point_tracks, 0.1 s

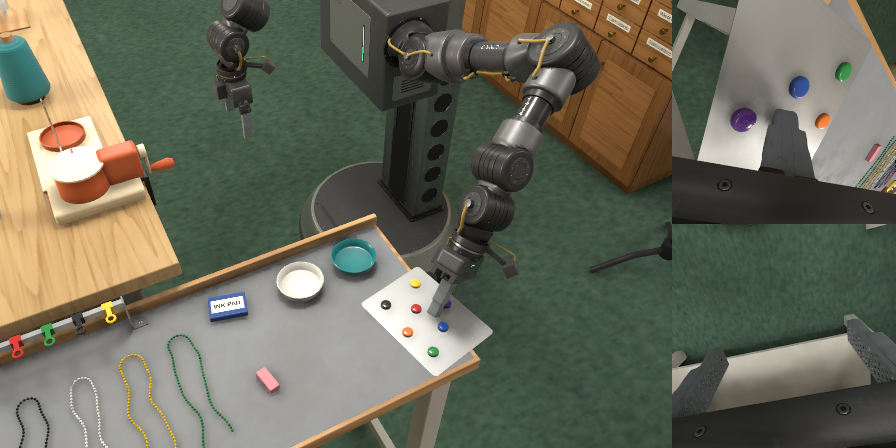R -234 -253 1497, 0 70 72, 46 64 -62, 110. L 183 156 1143, -38 88 28, -53 4 -84, 0. Camera 946, 0 -69 -72
0: (231.7, 74.9, 1.410)
1: (228.3, 104.0, 1.537)
2: (247.7, 132.9, 1.457)
10: (463.2, 251.5, 1.109)
11: (432.2, 308.9, 1.134)
12: (436.5, 307.3, 1.151)

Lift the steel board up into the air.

0: (231.8, 74.1, 1.408)
1: (228.5, 103.8, 1.534)
2: (247.9, 132.3, 1.453)
10: (464.2, 252.6, 1.112)
11: (433.5, 309.9, 1.138)
12: (437.9, 308.1, 1.155)
